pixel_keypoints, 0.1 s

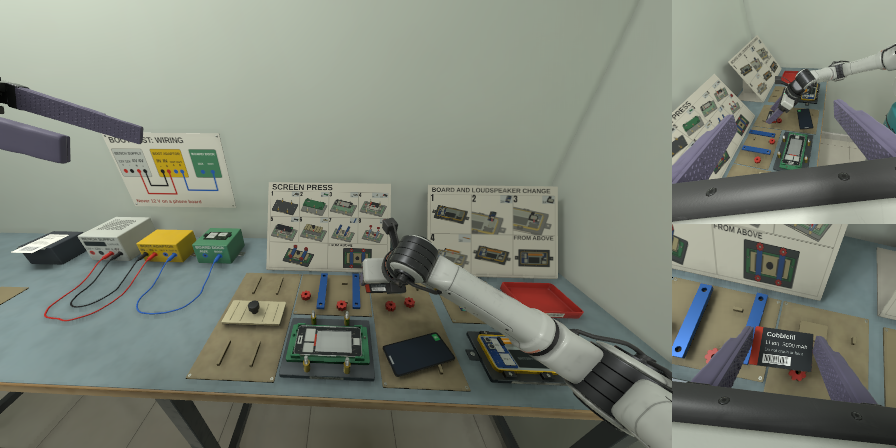R 118 151 602, -3 37 93, 100 -1 3, 79. L -267 -98 253, 89 22 39, 27 43 -86, 128. Base. Camera 506, 0 -88 -48

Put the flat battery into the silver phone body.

R539588420512597437549597434 L117297500 B500500500
